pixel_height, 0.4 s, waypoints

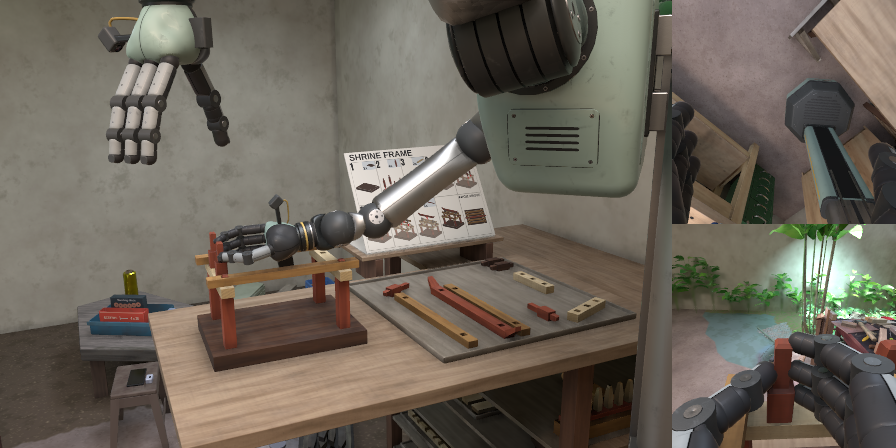R -229 345 1176, -96 11 -26, -28 -14 95, 6, tips 0 -14 145, 23 13 147, 0 10 147, -23 12 147. L -181 73 712, 0 100 0, 46 0 89, 126, tips 0 76 145, 23 -74 147, 0 -74 147, -23 -74 147. Base. Camera 559, -1 24 97, 100 3 0

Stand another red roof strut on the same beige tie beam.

R225252212500500500504t500497500i500502500m500502501r500502500 L179140485
